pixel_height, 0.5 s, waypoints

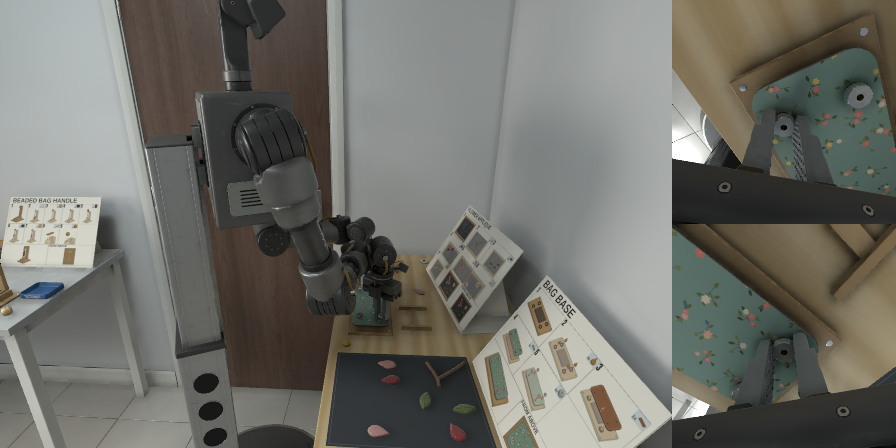R 123 670 1028, 0 100 0, 74 0 -68, 19. L 72 670 1203, 0 100 0, 73 0 -68, 18. Base. Camera 714, -1 34 94, 100 2 0

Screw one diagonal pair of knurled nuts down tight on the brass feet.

R380313044500499500515 L360285044500500500515 B500500500
